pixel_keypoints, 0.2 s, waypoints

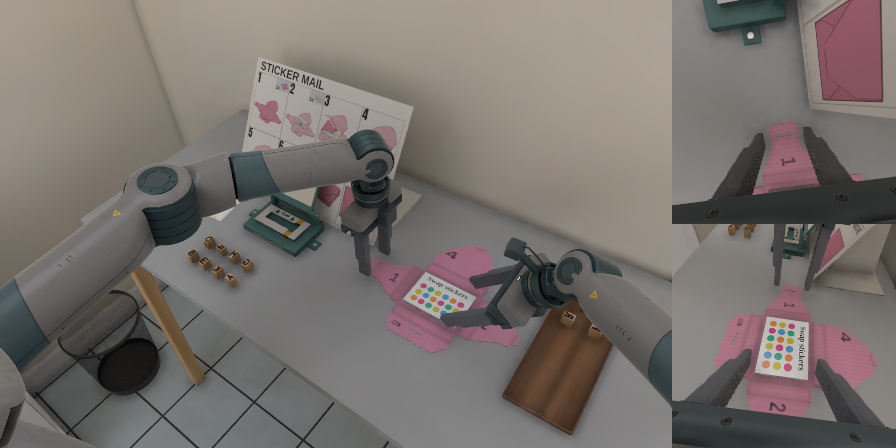R 233 139 977, -47 24 85, 62 -59 51, 93. L 79 69 1082, 9 71 70, 62 -59 52, 56. Camera 845, -10 -71 -70

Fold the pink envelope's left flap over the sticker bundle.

R675599500610644500641582500 L535489502548535502527569503
